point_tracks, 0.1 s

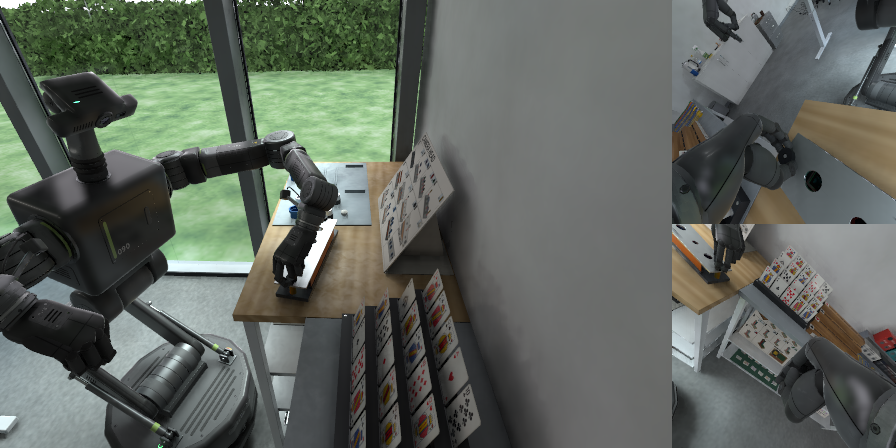R -387 223 566, 2 83 55, 100 -2 -1, 0, tips 21 44 80, 17 48 125, 6 43 74, -10 40 66, -22 39 59. L -112 132 871, 3 83 55, 63 -44 64, 18, tips 18 -31 124, 24 -63 125, 7 -64 124, -10 -40 61, -21 -39 55. Base. Camera 654, -3 -83 -55
0: (65.5, 307.9, 0.500)
1: (92.8, 359.0, 0.567)
2: (104.9, 358.8, 0.566)
3: (0.021, 0.044, 0.080)
4: (0.017, 0.048, 0.125)
5: (0.006, 0.043, 0.074)
6: (-0.010, 0.040, 0.066)
7: (-0.022, 0.039, 0.059)
10: (285.3, 236.9, 0.804)
11: (295.8, 271.4, 0.883)
12: (284.9, 279.7, 0.858)
13: (0.018, -0.031, 0.124)
14: (0.024, -0.063, 0.125)
15: (0.007, -0.064, 0.124)
16: (-0.010, -0.040, 0.061)
17: (-0.021, -0.039, 0.055)
base: (0.000, 0.000, 0.000)

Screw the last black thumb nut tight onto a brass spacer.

0: (65.6, 308.5, 0.500)
1: (92.8, 359.5, 0.567)
2: (104.9, 359.3, 0.566)
5: (0.006, 0.043, 0.075)
10: (285.0, 237.4, 0.803)
11: (294.5, 274.6, 0.873)
12: (285.8, 277.4, 0.865)
13: (0.018, -0.062, 0.110)
14: (0.021, -0.048, 0.119)
15: (0.006, -0.049, 0.117)
16: (-0.010, -0.040, 0.059)
17: (-0.021, -0.039, 0.053)
